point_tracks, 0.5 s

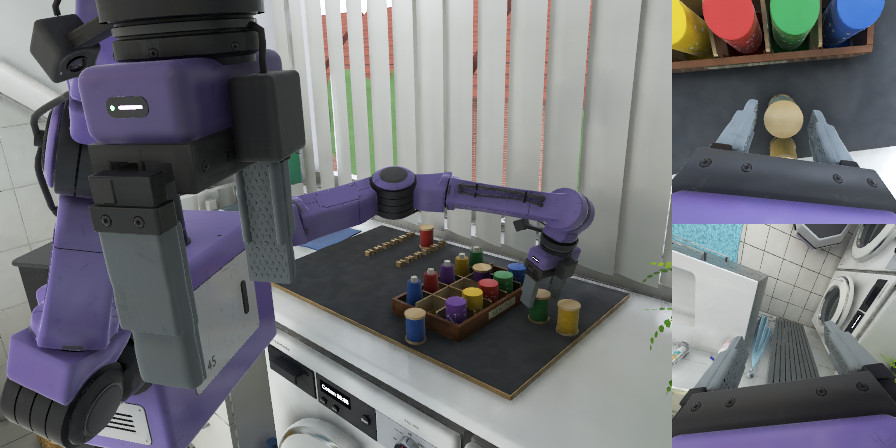R -56 41 285, 7 94 33, 32 -34 89, 94. L 431 150 1147, -4 84 55, 90 -20 38, 63. Base. Camera 622, -7 -94 -33
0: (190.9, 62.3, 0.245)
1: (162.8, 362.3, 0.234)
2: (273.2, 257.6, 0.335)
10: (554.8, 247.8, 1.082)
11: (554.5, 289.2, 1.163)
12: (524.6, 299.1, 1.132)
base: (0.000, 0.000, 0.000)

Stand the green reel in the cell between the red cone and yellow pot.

0: (190.6, 62.1, 0.245)
1: (162.5, 361.9, 0.234)
2: (272.9, 257.4, 0.335)
10: (555.0, 239.4, 1.076)
11: (549.0, 283.3, 1.151)
12: (530.5, 289.5, 1.131)
